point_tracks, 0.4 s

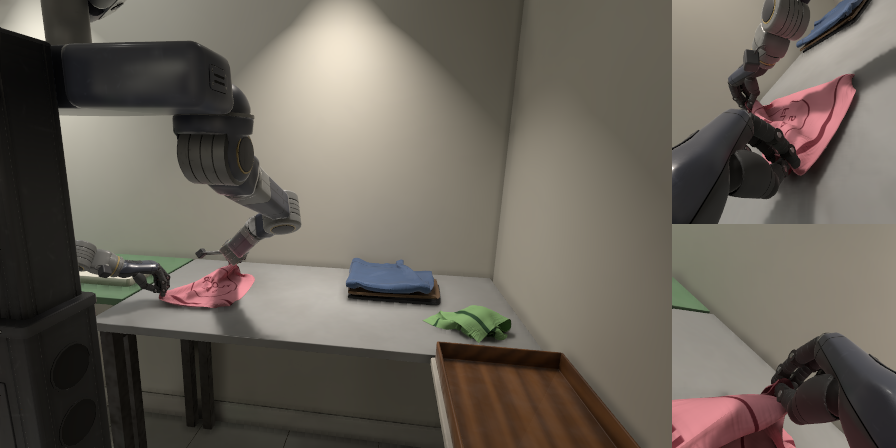R -374 138 1350, -15 68 72, -19 -74 65, 0, tips 16 50 120, 23 59 126, 4 56 124, -12 52 122, -27 55 109. L -527 206 1121, 29 85 44, -71 49 -50, 0, tips 13 -54 118, 25 -50 123, 4 -59 126, -13 -51 122, -27 -53 109. Base. Camera 1259, 2 -98 -21
0: (229.7, 240.0, 1.264)
1: (231.4, 263.6, 1.344)
2: (231.3, 259.2, 1.357)
3: (0.016, 0.050, 0.120)
4: (0.023, 0.059, 0.126)
5: (0.004, 0.056, 0.124)
6: (-0.012, 0.052, 0.122)
7: (-0.027, 0.055, 0.109)
10: (138.5, 259.5, 1.069)
11: (156.0, 293.9, 1.116)
12: (162.3, 290.0, 1.126)
13: (0.013, -0.054, 0.118)
14: (0.025, -0.050, 0.123)
15: (0.004, -0.059, 0.126)
16: (-0.013, -0.051, 0.122)
17: (-0.027, -0.053, 0.109)
base: (0.000, 0.000, 0.000)

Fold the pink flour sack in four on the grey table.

0: (230.1, 239.9, 1.264)
1: (231.8, 263.5, 1.344)
2: (231.7, 259.1, 1.357)
3: (0.019, 0.073, 0.106)
4: (0.020, 0.039, 0.116)
5: (0.005, 0.048, 0.120)
10: (138.8, 259.1, 1.069)
11: (156.3, 293.6, 1.117)
12: (162.6, 289.7, 1.127)
13: (0.019, -0.073, 0.107)
14: (0.020, -0.038, 0.117)
15: (0.005, -0.046, 0.120)
16: (-0.013, -0.052, 0.122)
